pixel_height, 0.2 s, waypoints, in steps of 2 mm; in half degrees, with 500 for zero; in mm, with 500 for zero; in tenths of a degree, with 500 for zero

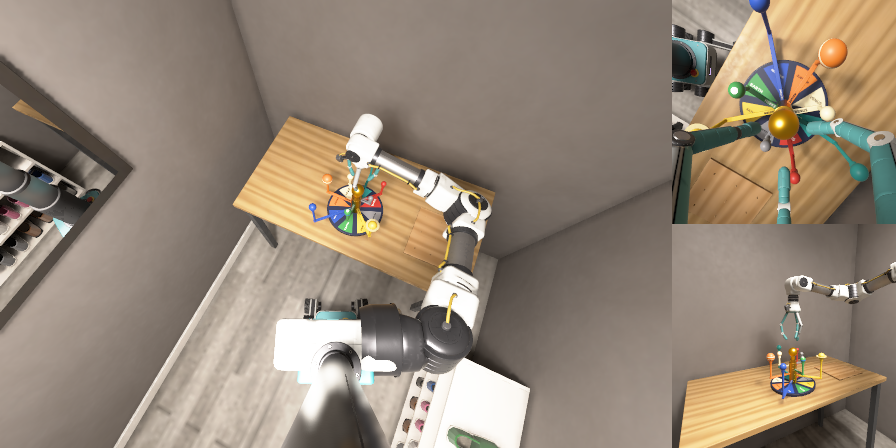R 89 979 560, 0 100 0, 35 0 94, 63, tips 0 -38 199, 33 19 199, -33 19 199. Base. Camera 2028, 0 93 36, 100 0 0

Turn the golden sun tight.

done
